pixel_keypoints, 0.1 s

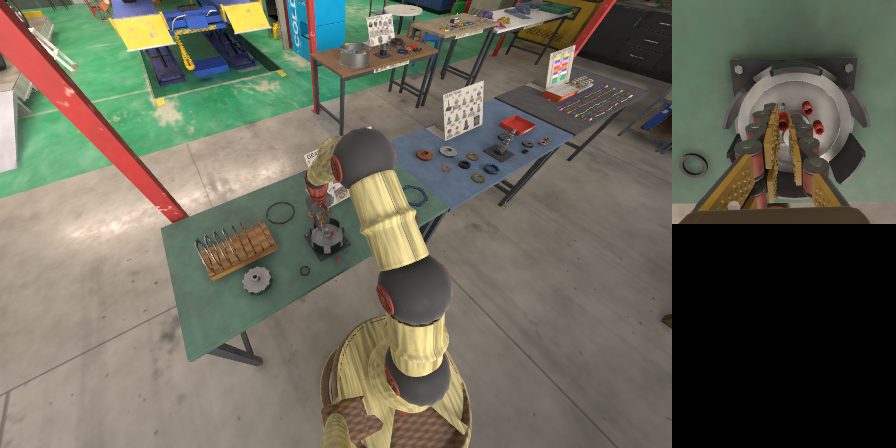R -68 2 1009, 0 60 80, 83 -44 33, 9. Base. Camera 928, 0 -59 -81

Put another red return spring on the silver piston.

R482478512482504514486501510 B500500500
